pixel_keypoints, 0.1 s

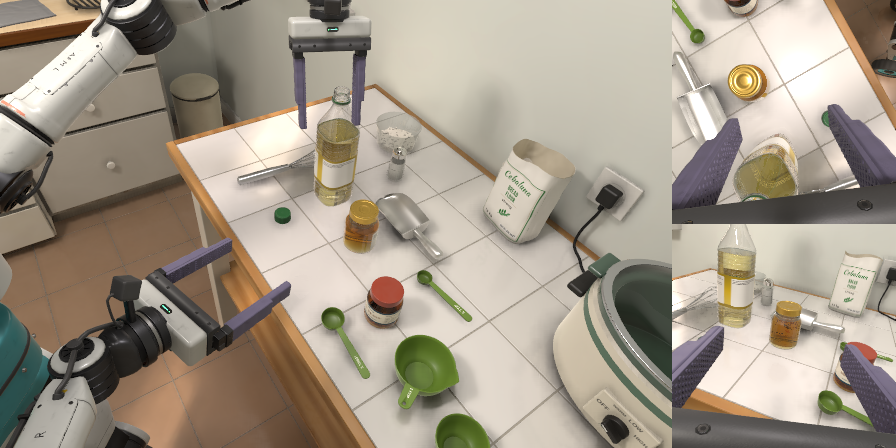R -128 68 690, 60 -38 70, 77 49 -40, 116. L -11 -188 807, -1 86 51, -98 11 -19, 86. Camera 721, 7 -69 -72

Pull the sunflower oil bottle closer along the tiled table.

R351625500 L480210504468326489509309509
